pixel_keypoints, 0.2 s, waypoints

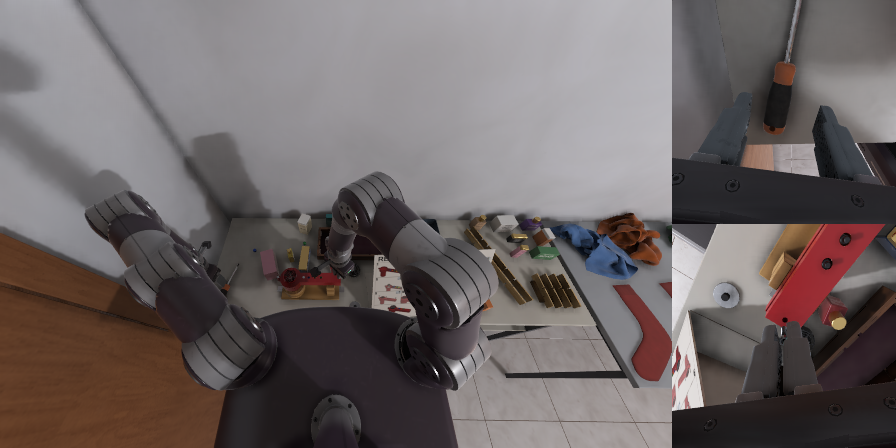R 10 178 825, 0 56 83, -70 -59 40, 8. L -467 220 881, 0 56 83, 98 17 -12, 56. Base. Head 0 56. Camera 1726, 0 -56 -83

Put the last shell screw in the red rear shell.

R502551503503575505500570500 L364565501388586501370580501 B500500500
